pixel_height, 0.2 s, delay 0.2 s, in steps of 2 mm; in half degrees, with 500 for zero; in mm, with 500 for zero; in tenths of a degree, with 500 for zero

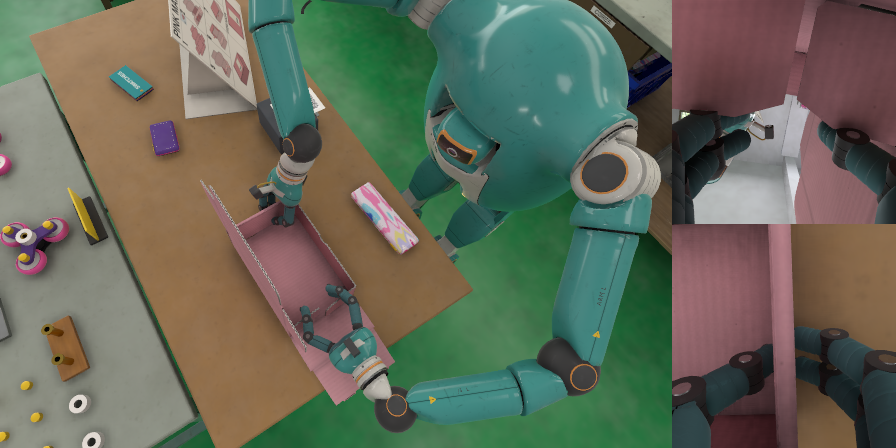R -98 846 397, -30 93 -21, -57 0 82, 3, tips 0 -9 142, 12 12 144, -12 12 144. L 11 794 189, -55 20 81, -80 14 -58, 46, tips 0 32 146, 12 -31 147, -12 -31 147. Base. Camera 1678, 5 91 41, 100 -5 0

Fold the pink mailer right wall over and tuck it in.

R272217413501500499497t500520489i500483493m500483493 L321303444499499495494t500496500i500503500m500504500 B500500500
